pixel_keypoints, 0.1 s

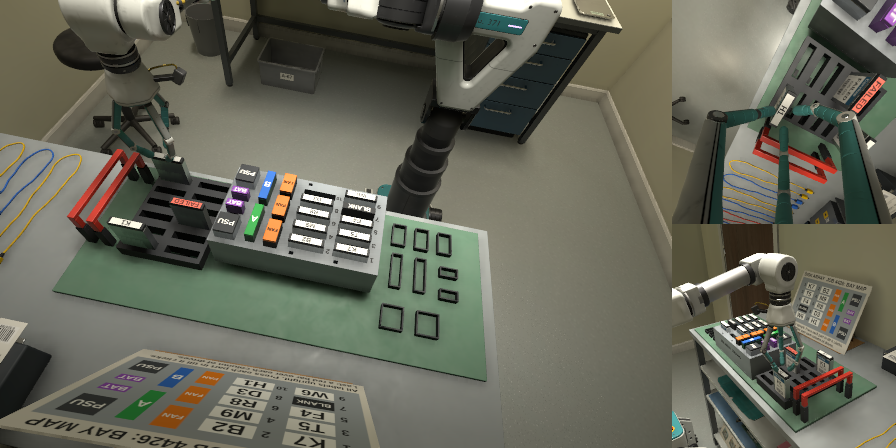R -376 -156 754, -10 55 83, -18 81 -56, 31, tips 0 -21 199, 19 11 200, -19 11 199. Base. Camera 1538, 10 -55 -83

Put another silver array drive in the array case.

R308326509332382507321406508t500500500i500500500m500500500 B500500500
